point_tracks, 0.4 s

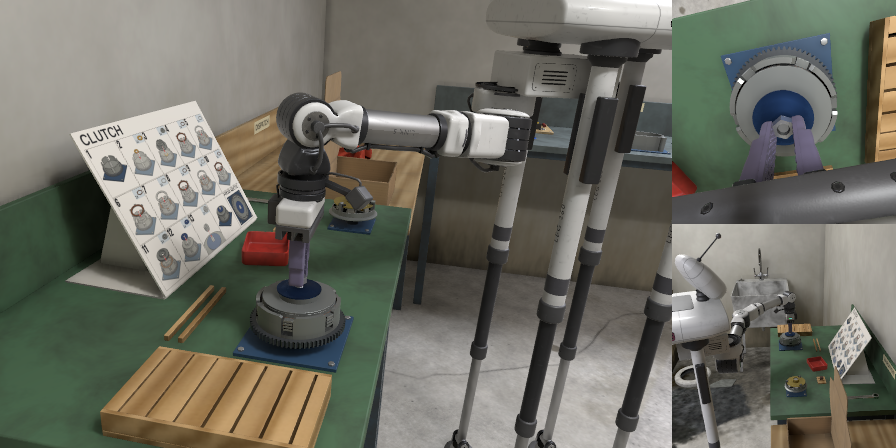R -55 72 810, -7 93 36, -15 34 -93, 18. Base. Camera 424, 6 -94 -35
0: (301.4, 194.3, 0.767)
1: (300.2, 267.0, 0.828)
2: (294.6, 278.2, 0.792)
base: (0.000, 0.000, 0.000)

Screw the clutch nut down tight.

0: (302.1, 194.3, 0.768)
1: (303.3, 271.0, 0.816)
2: (291.8, 273.9, 0.804)
